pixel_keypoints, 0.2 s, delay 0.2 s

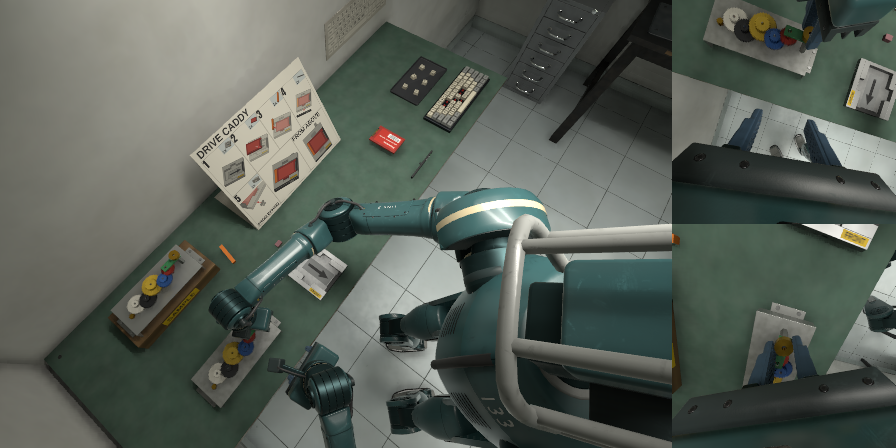R -200 245 849, 2 39 92, 99 12 -7, 24. L -76 313 761, -32 18 93, 52 -78 33, 59. Base. Camera 961, -2 -41 -91

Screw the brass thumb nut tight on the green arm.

R406635500408642501431648499 L479727500 B500500500
